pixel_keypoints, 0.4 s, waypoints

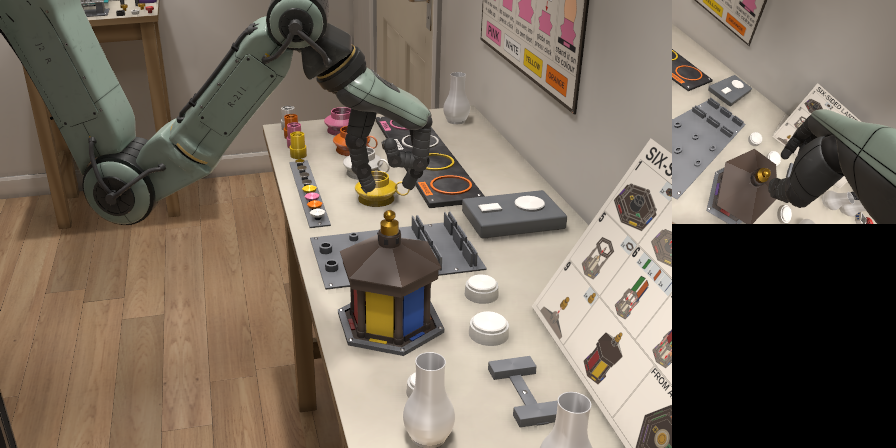R 72 -62 1096, 0 89 45, 99 -7 15, 21, tips 19 28 149, 20 84 150, 8 53 89, -14 48 80. Base. Camera 1556, -3 -88 -47

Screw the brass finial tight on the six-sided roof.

R555259481535392482568389483t500500500i500500500m500500500r500500500 B500500500
